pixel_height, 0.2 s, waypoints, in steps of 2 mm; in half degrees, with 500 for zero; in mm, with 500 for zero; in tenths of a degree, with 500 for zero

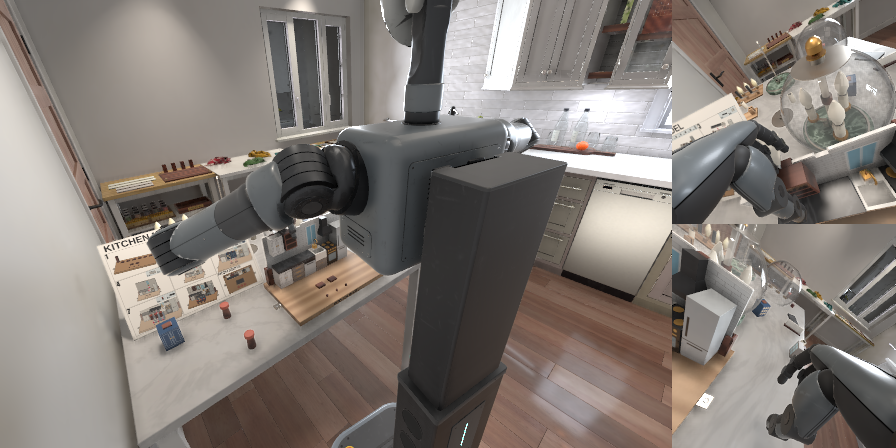R 157 513 1019, -1 100 1, -49 -2 87, 26, tips 17 17 123, 26 76 125, 6 44 75, -13 40 66. L -201 462 864, 16 99 3, 79 -11 -61, 43, tips 15 -4 125, 28 -91 127, 6 -35 100, -13 -41 62. Base. Camera 1524, -2 45 89, 100 5 0

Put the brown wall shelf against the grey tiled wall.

R380221505500500500499t500500500i500500500m500500499r500500499 L284238518497500498553t502517496i501487497m500429525r500501505 B500500500
